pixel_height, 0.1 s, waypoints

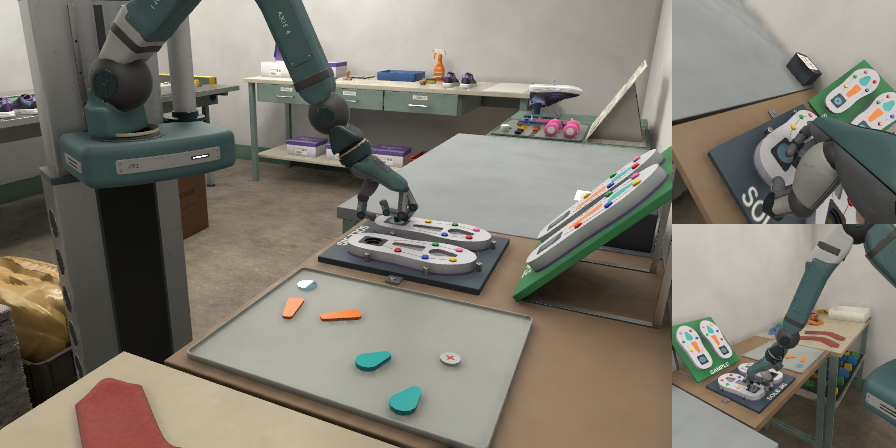R 96 361 1009, -3 100 1, 98 3 -20, 20, tips 16 22 106, 17 70 105, 6 43 74. Camera 388, 0 34 94, 100 0 0

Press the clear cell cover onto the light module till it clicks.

R382223029500499504494t501507499i500497501m500500498
